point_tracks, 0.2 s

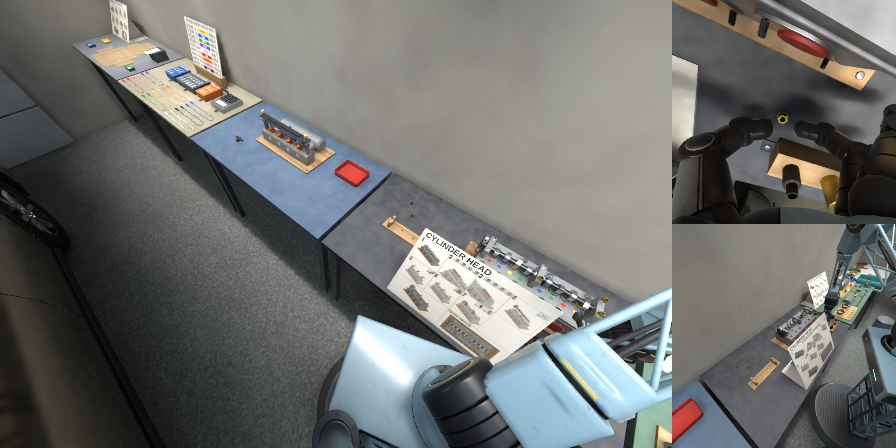R 721 436 808, 0 58 82, 93 30 -21, 26, tips 0 -26 157, 30 125 157, 0 23 160, -30 124 157. Base. Camera 939, 0 -57 -82
0: (579.4, 347.5, 0.710)
1: (542.1, 350.1, 0.813)
2: (557.3, 355.8, 0.803)
3: (0.000, -0.026, 0.157)
4: (0.030, 0.125, 0.157)
5: (0.000, 0.023, 0.160)
6: (-0.030, 0.124, 0.157)
base: (0.000, 0.000, 0.000)

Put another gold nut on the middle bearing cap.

0: (575.2, 348.3, 0.722)
1: (539.0, 350.7, 0.825)
2: (554.0, 356.4, 0.815)
6: (-0.030, 0.125, 0.157)
